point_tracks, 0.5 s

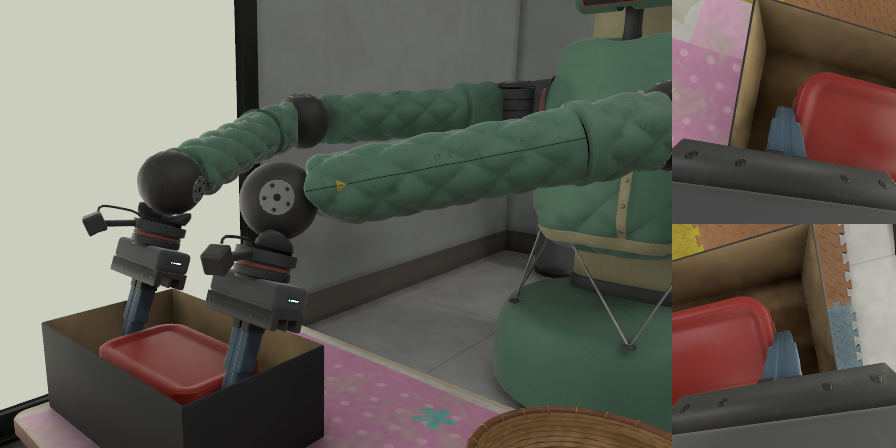R -274 146 783, -24 97 -6, -74 -15 65, 0. L -111 176 640, -23 97 -6, -75 -13 65, 0. Camera 688, 1 -98 -20
0: (153.8, 244.8, 0.790)
1: (134.4, 333.9, 0.776)
2: (126.7, 329.9, 0.789)
10: (259.7, 277.1, 0.648)
11: (227.9, 381.4, 0.647)
12: (239.5, 387.1, 0.634)

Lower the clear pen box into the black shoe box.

0: (156.4, 257.8, 0.791)
1: (137.4, 347.0, 0.777)
2: (129.6, 342.9, 0.790)
10: (260.6, 291.2, 0.654)
11: (228.4, 394.3, 0.653)
12: (239.9, 400.3, 0.640)
